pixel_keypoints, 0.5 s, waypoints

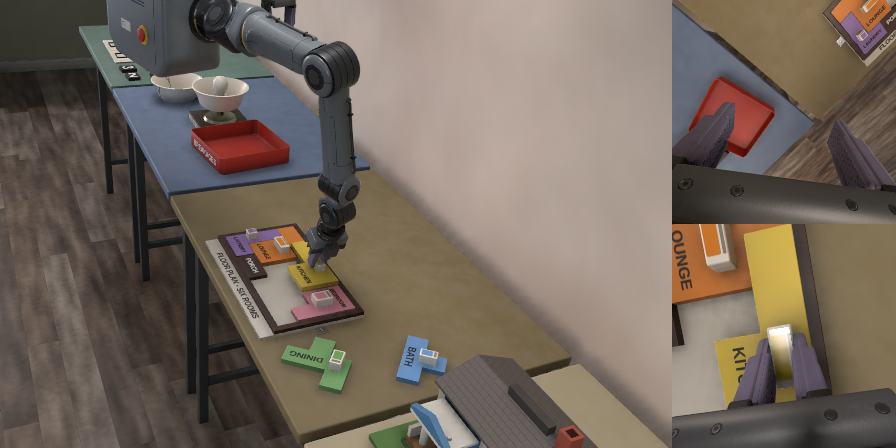R -48 94 1885, -25 60 76, 90 -14 41, 21. L -164 -538 2049, -7 90 43, -55 32 -77, 94. Base. Camera 1091, 9 -86 -51

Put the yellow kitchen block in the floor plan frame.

R492517503476558505484557501 L443149500 B500500500
